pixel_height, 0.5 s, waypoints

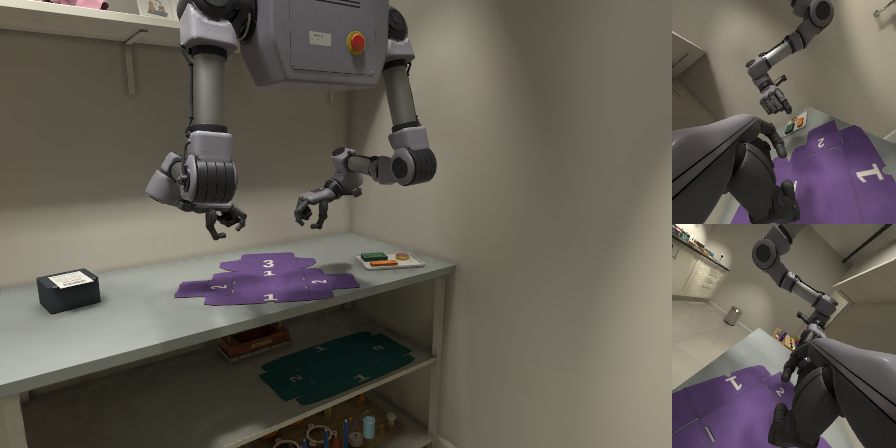R -91 289 1307, -31 93 -20, -78 -37 -51, 16, tips 16 25 108, 23 68 110, 5 44 74, -11 40 66, -27 38 60. L -293 290 1224, 32 93 20, -78 38 -50, 16, tips 16 -24 108, 23 -68 109, 5 -44 74, -11 -40 66, -27 -37 60. Base. Camera 461, 0 21 98, 100 0 0

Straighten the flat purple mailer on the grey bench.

R305227172500500500501t500500500i500500500m500500499r500500499l500500500 L231233171500500500501t500501500i500500500m500500500r500500500l500499500 B515493528
